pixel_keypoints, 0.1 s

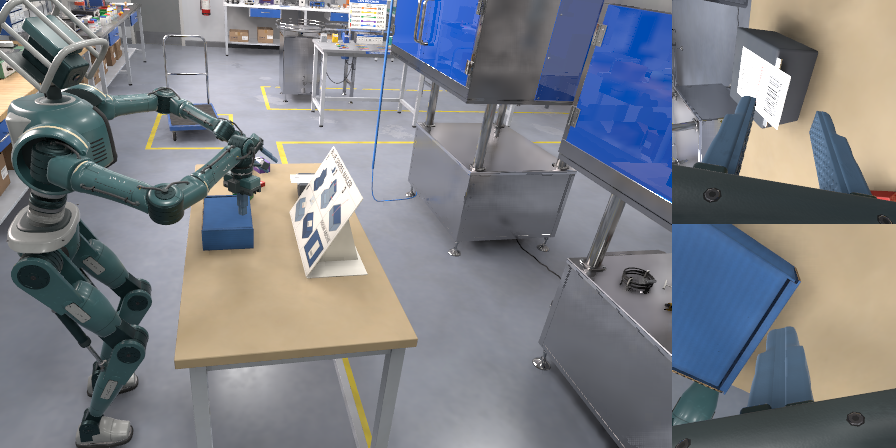R -290 -42 1527, -7 88 48, 84 31 -45, 0. L -248 -223 1849, 73 53 43, -67 69 29, 42. Base. Camera 1686, 7 -87 -48

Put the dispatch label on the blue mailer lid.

R406425500404477500409480500 L414385532439416528446397526 B500500500
